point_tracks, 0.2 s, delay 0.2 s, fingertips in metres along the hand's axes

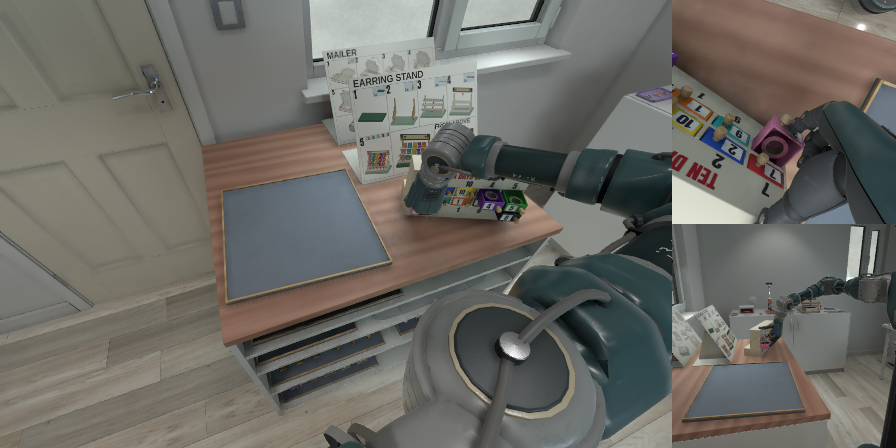R 217 -82 729, 6 -29 96, -4 96 29, 70, tips 15 -11 123, 15 104 124, 7 44 74, -10 40 66, -22 39 59. Base. Head -50 48. Camera 1422, 0 -67 -74
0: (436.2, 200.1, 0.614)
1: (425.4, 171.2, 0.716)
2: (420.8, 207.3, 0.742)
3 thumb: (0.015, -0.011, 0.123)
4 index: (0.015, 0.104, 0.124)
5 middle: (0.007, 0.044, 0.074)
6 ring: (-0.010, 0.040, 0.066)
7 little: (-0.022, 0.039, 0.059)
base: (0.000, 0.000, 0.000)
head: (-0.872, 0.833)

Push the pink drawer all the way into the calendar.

0: (435.2, 202.1, 0.620)
1: (424.6, 175.3, 0.722)
2: (420.8, 204.3, 0.745)
3 thumb: (0.015, 0.014, 0.127)
4 index: (0.016, 0.094, 0.127)
6 ring: (-0.010, 0.040, 0.065)
7 little: (-0.021, 0.039, 0.059)
